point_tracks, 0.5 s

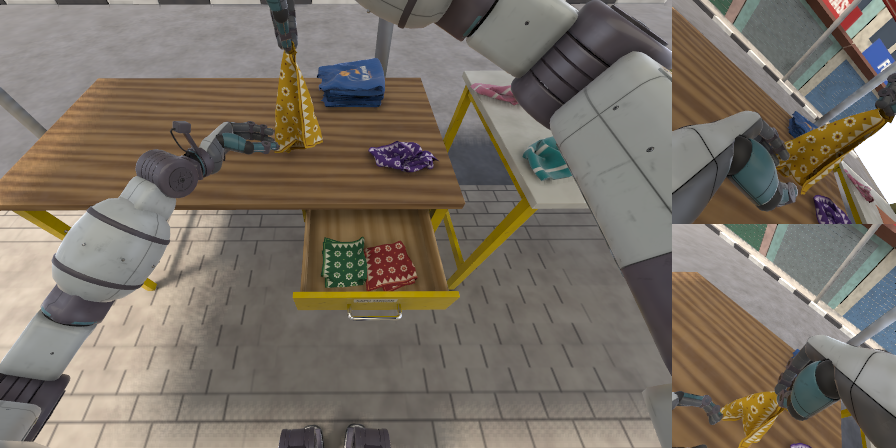R -105 -387 554, 0 58 82, -15 -81 57, 0, tips 22 54 151, 31 65 153, 6 66 153. L -173 -216 677, 91 -10 41, 37 67 -64, 38, tips 22 -29 153, 30 -87 155, 6 -87 155. Base. Head 0 56. Camera 1406, 0 -56 -83
0: (274.2, -40.1, 0.455)
1: (285.3, 41.3, 0.548)
2: (284.9, 37.5, 0.559)
3: (0.022, 0.054, 0.151)
4: (0.031, 0.065, 0.153)
5: (0.006, 0.066, 0.153)
10: (217.2, 137.5, 0.627)
11: (270.3, 144.6, 0.658)
12: (265.7, 134.0, 0.696)
13: (0.022, -0.029, 0.153)
14: (0.030, -0.087, 0.155)
15: (0.006, -0.087, 0.155)
base: (0.000, 0.000, 0.000)
head: (0.001, 0.976)

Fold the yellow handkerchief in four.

0: (274.2, -40.2, 0.455)
1: (285.3, 41.3, 0.548)
2: (284.9, 37.4, 0.559)
3: (0.025, 0.073, 0.142)
4: (0.029, 0.052, 0.147)
5: (0.007, 0.060, 0.150)
10: (236.3, 144.9, 0.637)
11: (287.8, 144.0, 0.661)
12: (281.2, 134.6, 0.700)
13: (0.021, -0.029, 0.153)
15: (0.006, -0.088, 0.155)
head: (0.001, 0.975)
